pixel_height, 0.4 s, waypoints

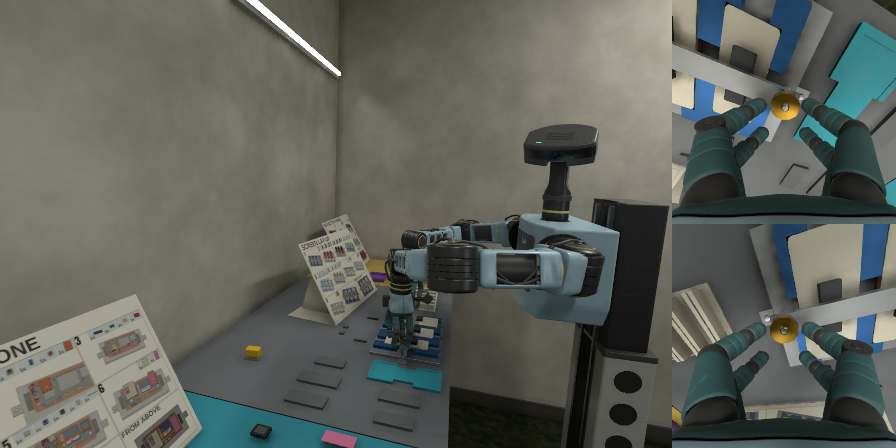R 278 458 1247, 0 100 0, -52 0 -85, 36, tips 18 -26 131, 19 26 131, -19 25 131, -19 -26 131. L 184 460 960, 0 100 0, 7 0 -100, 35, tips 19 26 131, 19 -26 131, -19 -26 131, -19 26 131. Base. Camera 521, 0 15 99, 100 -2 0

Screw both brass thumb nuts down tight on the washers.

R411302063500377500499t500500500i500500500m500500500r500500500 L402339061500376500501t500500499i500499500m500500500r500500500 B500500500
